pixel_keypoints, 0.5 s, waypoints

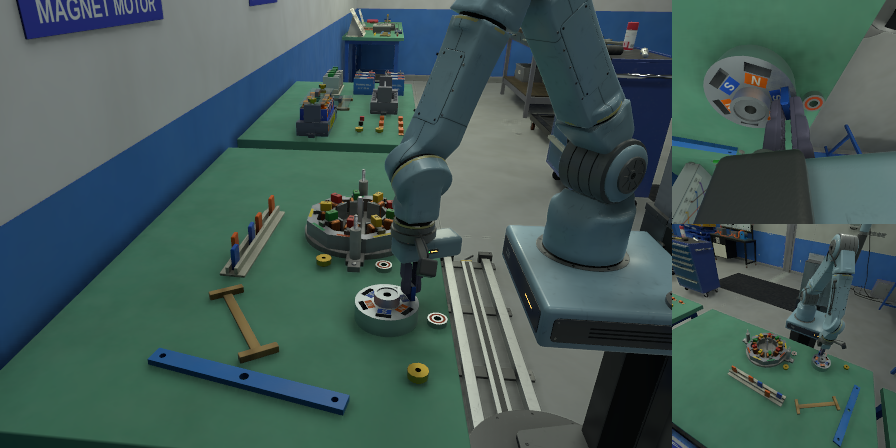R 119 100 824, -1 91 42, 96 -12 27, 6. Base. Camera 498, 1 -90 -43

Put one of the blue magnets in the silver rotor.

R576499507565598507577596505
